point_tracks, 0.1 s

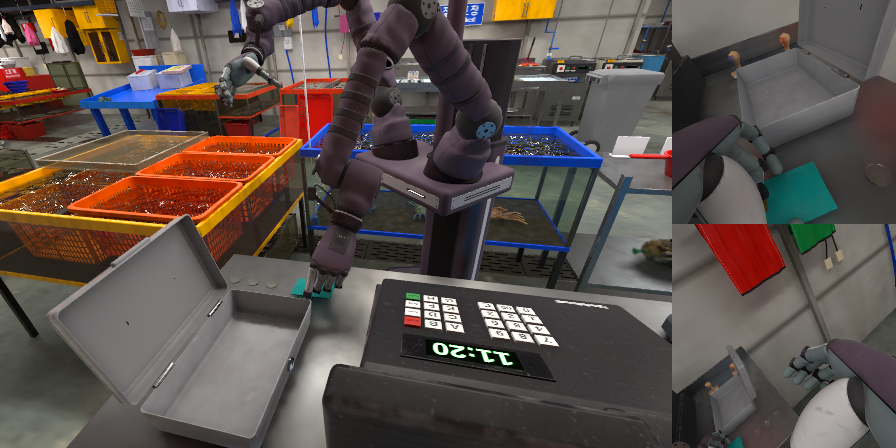R -211 -342 845, 48 78 -40, -87 36 -33, 114, tips 15 -24 137, 21 109 141, 4 109 141, -13 110 136, -28 111 118. L -51 138 700, -29 79 54, 23 -49 84, 29, tips 15 -11 124, 15 -73 124, 7 -36 68, -9 -35 59, -22 -35 54. Camera 476, -4 -87 -49
0: (235.9, 61.9, 0.893)
1: (277.1, 83.4, 0.867)
2: (227.0, 95.5, 0.823)
3: (0.015, -0.024, 0.137)
4: (0.021, 0.109, 0.141)
5: (0.004, 0.109, 0.141)
6: (-0.013, 0.110, 0.136)
7: (-0.028, 0.111, 0.118)
10: (326.8, 245.4, 0.635)
11: (314.1, 280.7, 0.721)
12: (307.5, 295.7, 0.680)
13: (0.015, -0.011, 0.124)
14: (0.015, -0.073, 0.124)
15: (0.007, -0.036, 0.068)
16: (-0.009, -0.035, 0.059)
17: (-0.022, -0.035, 0.054)

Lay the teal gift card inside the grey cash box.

0: (236.0, 61.9, 0.894)
1: (277.2, 83.4, 0.867)
2: (227.2, 95.4, 0.823)
10: (326.8, 242.2, 0.633)
11: (313.1, 280.2, 0.711)
12: (308.5, 290.5, 0.683)
13: (0.016, -0.014, 0.123)
14: (0.015, -0.071, 0.124)
16: (-0.009, -0.036, 0.059)
17: (-0.022, -0.035, 0.053)
